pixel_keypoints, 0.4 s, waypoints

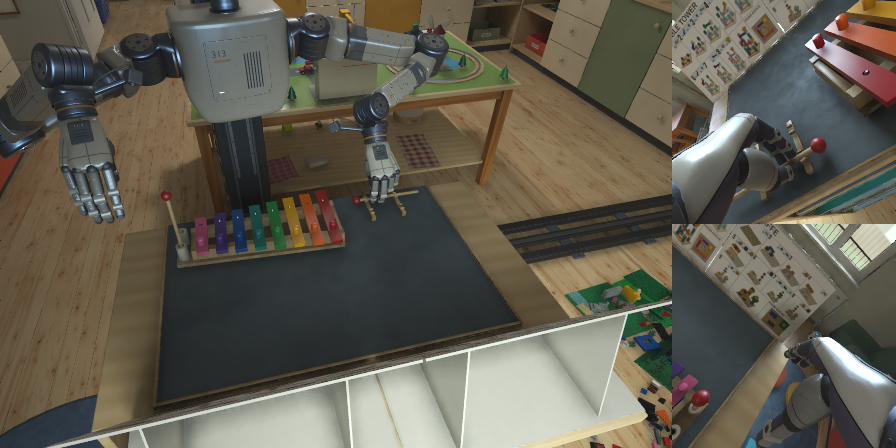R -397 -53 767, 0 75 66, 38 61 -69, 96, tips 15 -12 123, 21 106 124, 4 106 125, -13 107 122, -28 104 102. L 102 -74 1123, 2 77 64, -24 -62 75, 5, tips 15 -37 125, 24 -57 126, 6 -57 126, -10 -40 66, -21 -39 59. Base. Camera 720, 0 -75 -66

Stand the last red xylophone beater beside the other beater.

R254366500 L540389489535447487537453492t502480493i498509497m499509496r500500495l501500497 B500500500
